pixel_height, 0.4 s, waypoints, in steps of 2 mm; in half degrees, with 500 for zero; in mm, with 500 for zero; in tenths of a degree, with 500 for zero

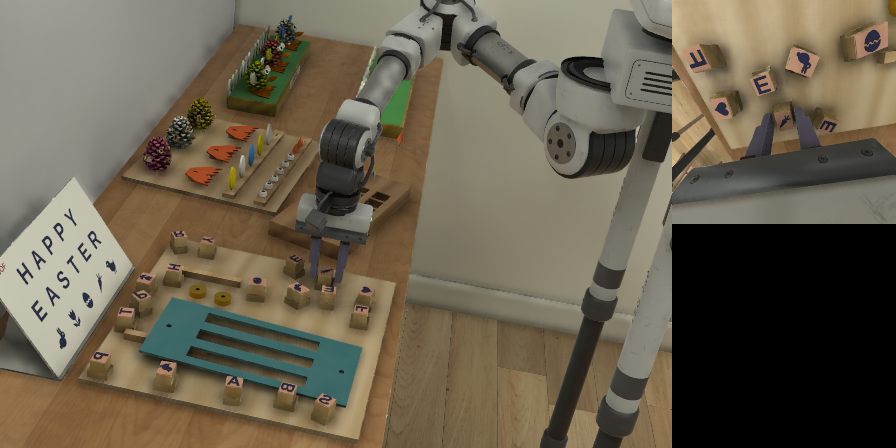R 90 822 1345, 0 100 0, -99 0 15, 30. Base. Camera 1661, 6 48 88, 99 -13 0

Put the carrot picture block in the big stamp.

R326271419500500500480 B500500500
